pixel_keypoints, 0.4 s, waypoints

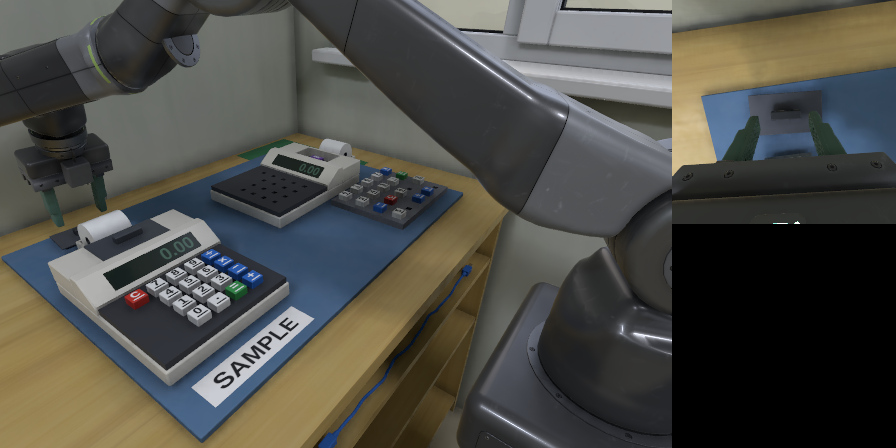R -426 -23 663, -19 76 62, 64 -39 67, 56. Base. Camera 377, 1 -86 -50

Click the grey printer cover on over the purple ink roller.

R235408531225510529273484527 B500500500
